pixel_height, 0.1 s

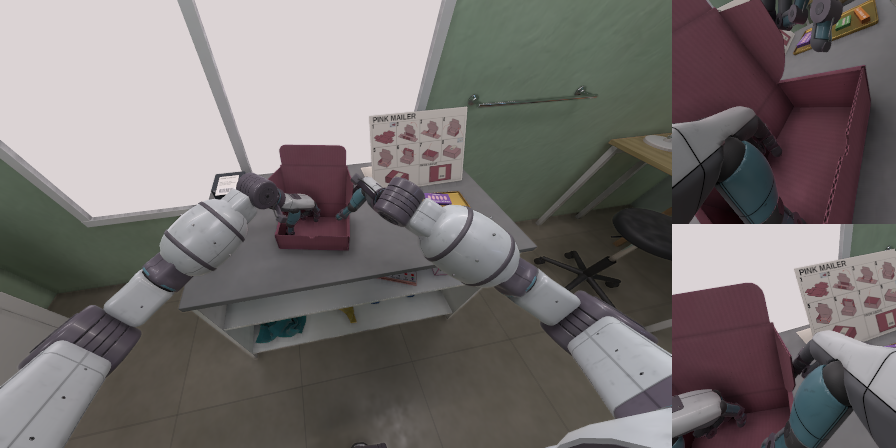R 35 493 519, -58 78 23, 38 1 93, 60, tips 21 4 153, 20 114 154, 8 54 93. L -113 614 533, 1 100 0, -71 1 -70, 62, tips 21 1 153, 21 -111 154, 9 -54 93. Base. Head -8 49. Camera 635, 0 75 66, 100 0 0

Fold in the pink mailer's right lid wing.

R341201143500499500498t500500500i503496501m501501500 L304230000499499500497t504498500i501505501m500500500 B500500500
